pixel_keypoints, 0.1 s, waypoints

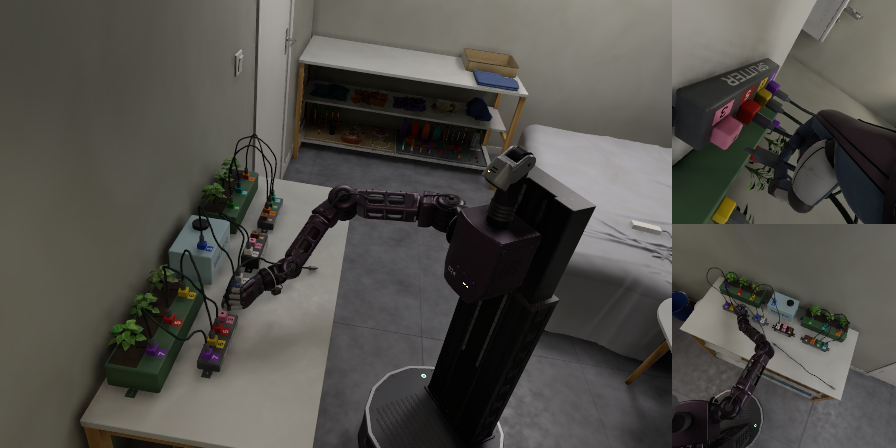R -309 202 1355, -100 7 6, -1 57 -82, 0, tips 15 29 90, 16 43 91, 5 37 53, -9 36 47, -18 35 43. Base. Camera 1075, 12 -82 -57

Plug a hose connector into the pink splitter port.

R429606500387606503385616498t502516491i503486489m500500500r500500500l501499501 B500500500
